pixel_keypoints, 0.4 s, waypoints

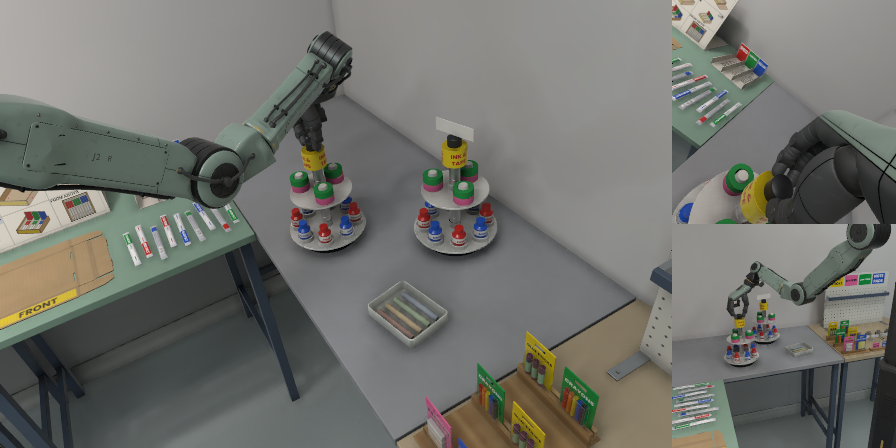R -57 -193 1240, 14 78 61, -48 -49 73, 24, tips 19 34 148, 31 77 150, 8 77 150, -13 49 75. Base. Camera 893, -14 -77 -62

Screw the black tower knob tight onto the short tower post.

R465303500474379504475369497t501512497i499495498m500494498r500501495 B500500500
